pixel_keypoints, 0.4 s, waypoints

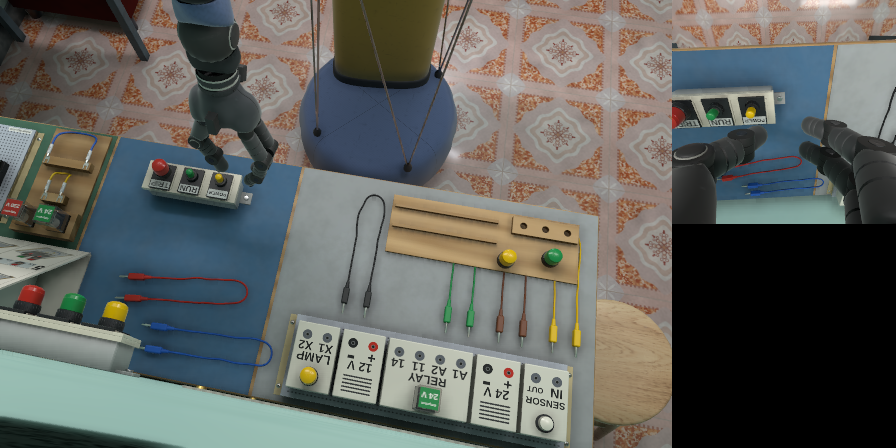R -170 -100 913, -1 58 81, 96 24 -16, 36, tips 0 -30 177, 15 28 178, -15 28 178. Base. Camera 949, -2 -34 -94

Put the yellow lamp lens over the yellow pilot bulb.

R444345499435435482468418508t500500500i500501500m500501500 B500500500
